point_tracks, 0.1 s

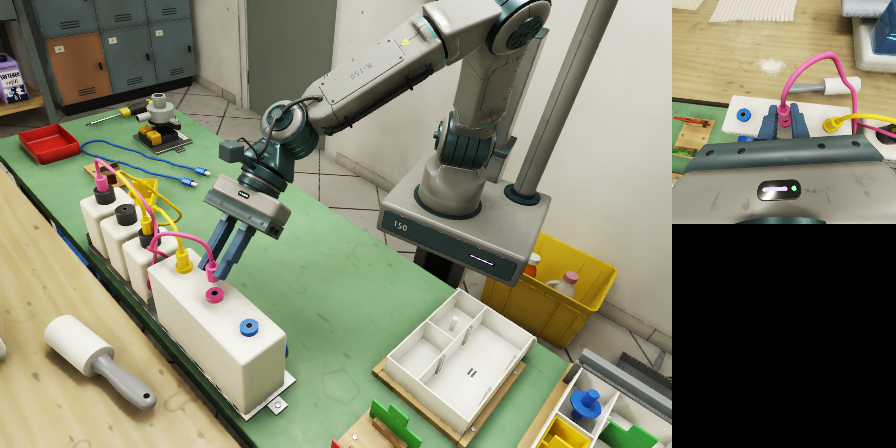R -169 60 643, -46 88 -11, -84 -40 36, 17. Camera 1502, 9 -78 -62
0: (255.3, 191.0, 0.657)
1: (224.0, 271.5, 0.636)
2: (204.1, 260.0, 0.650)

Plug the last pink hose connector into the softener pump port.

0: (255.0, 192.1, 0.657)
1: (219.2, 269.9, 0.640)
2: (208.5, 263.8, 0.647)
